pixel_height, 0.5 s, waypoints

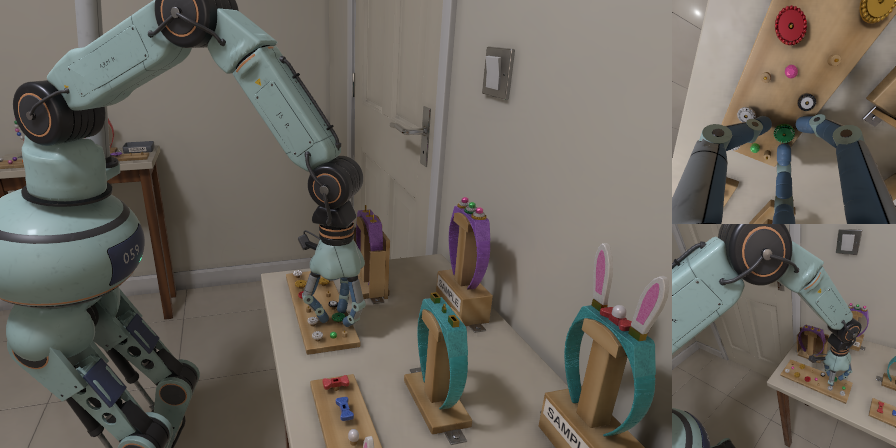R 0 497 764, 1 100 0, 97 -1 23, 33, tips 0 -25 147, 21 12 147, -21 12 147. Base. Camera 526, 0 39 92, 100 1 0

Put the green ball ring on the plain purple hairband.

R337313029500500500489t500505500i496497500m504497500
